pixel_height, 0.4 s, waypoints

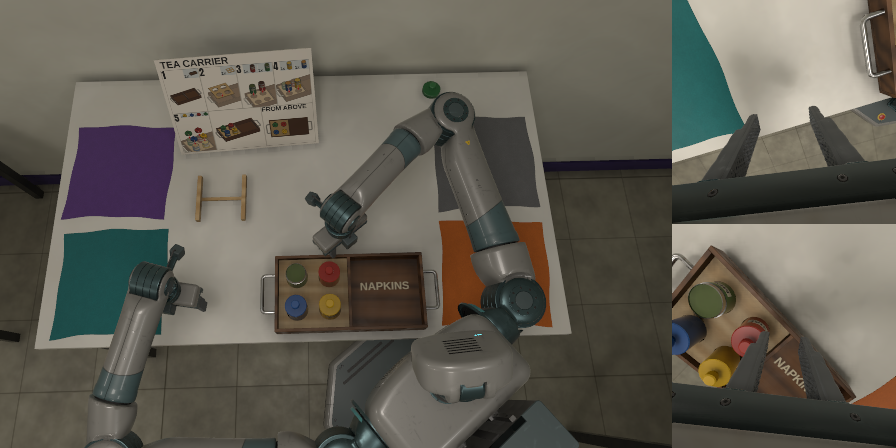R 9 1265 364, 0 100 0, 76 1 64, 41. L -366 1259 215, 0 100 0, 99 0 -14, 67. Base. Camera 1417, 0 95 32, 100 0 0

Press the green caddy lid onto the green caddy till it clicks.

R367193141500525500500 L187303158500500500500 B500500500
